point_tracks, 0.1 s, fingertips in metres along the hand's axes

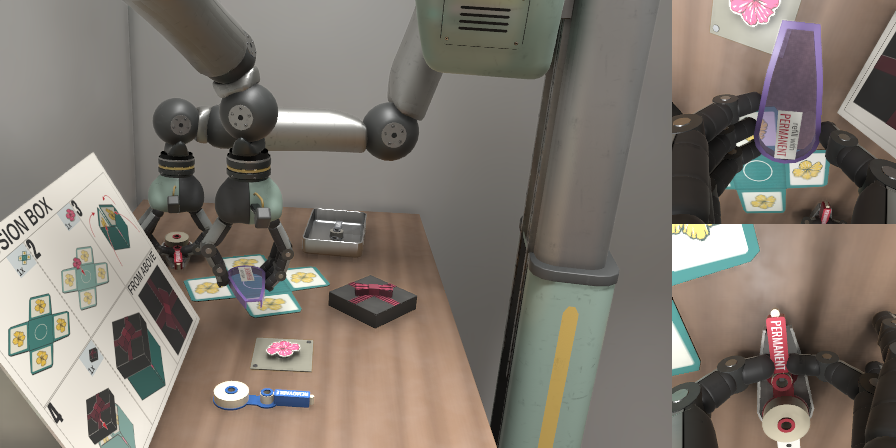R -276 56 1212, -7 96 28, -97 0 -24, 8, tips 0 -16 128, 23 78 145, 0 9 130, -23 79 144. L -125 71 1003, -5 93 35, -97 5 -25, 48, tips 0 36 145, 23 -26 146, 0 -29 146, -23 -25 146. Base. Camera 504, 6 -94 -35
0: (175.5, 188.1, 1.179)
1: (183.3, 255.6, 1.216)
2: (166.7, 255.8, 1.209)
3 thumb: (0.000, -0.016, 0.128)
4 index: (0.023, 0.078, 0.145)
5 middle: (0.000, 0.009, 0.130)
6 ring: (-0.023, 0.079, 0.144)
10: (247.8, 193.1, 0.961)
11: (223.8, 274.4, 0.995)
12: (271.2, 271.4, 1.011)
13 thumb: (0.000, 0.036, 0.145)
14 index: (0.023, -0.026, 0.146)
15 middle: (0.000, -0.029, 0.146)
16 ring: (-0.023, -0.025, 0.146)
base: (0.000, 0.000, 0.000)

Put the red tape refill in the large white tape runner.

0: (175.1, 188.6, 1.179)
1: (181.0, 256.1, 1.215)
2: (169.1, 256.3, 1.210)
3 thumb: (0.000, -0.011, 0.126)
4 index: (0.023, 0.077, 0.146)
5 middle: (0.000, 0.000, 0.125)
6 ring: (-0.023, 0.078, 0.145)
10: (247.7, 193.1, 0.961)
11: (228.9, 274.0, 0.997)
12: (266.1, 271.6, 1.010)
13 thumb: (0.000, 0.011, 0.138)
14 index: (0.023, -0.011, 0.142)
15 middle: (0.000, -0.014, 0.141)
16 ring: (-0.023, -0.012, 0.142)
